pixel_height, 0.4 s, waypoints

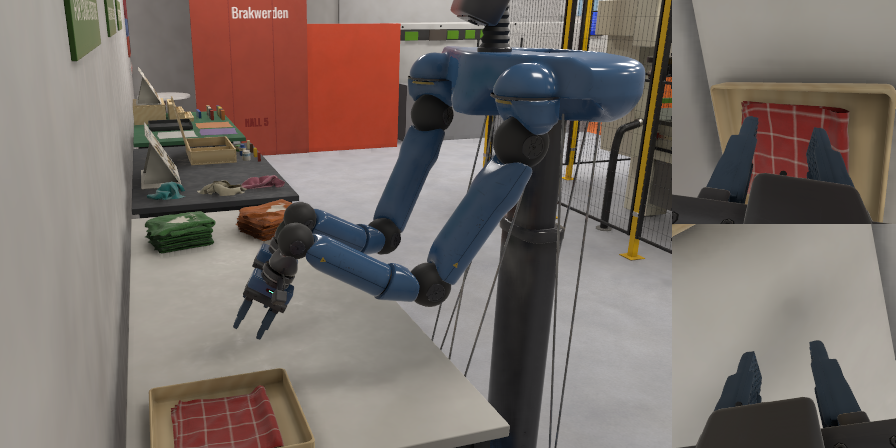R -189 633 1376, -47 88 0, -88 -47 0, 43. L -189 636 1226, -47 88 0, 88 47 0, 44. Base. Camera 800, 0 31 95, 100 0 0

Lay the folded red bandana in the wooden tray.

R256296166 L248326164 B499499381
